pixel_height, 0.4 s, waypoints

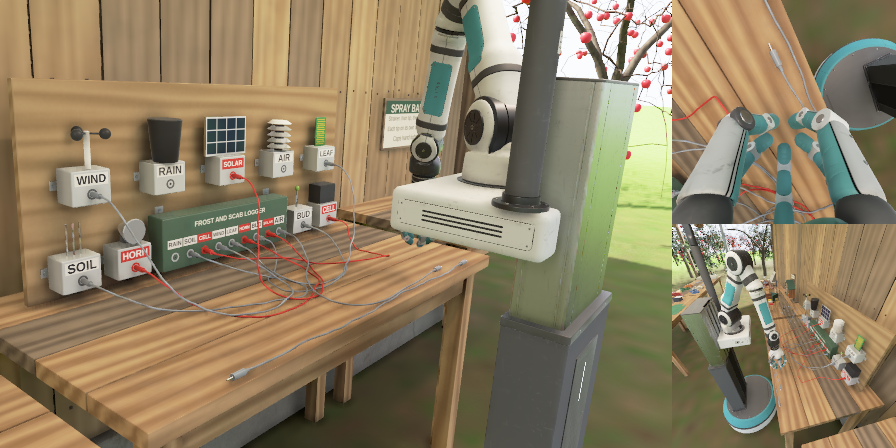R 240 403 1479, 3 98 19, -49 18 -86, 29, tips 0 -23 147, 21 -7 146, 13 18 146, -13 18 146, -21 -7 146. Base. Camera 514, 1 25 97, 100 -6 0

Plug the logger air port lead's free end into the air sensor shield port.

R428248076494515494501t500500500i500500500m500500500r500500500l500500500 B500500500
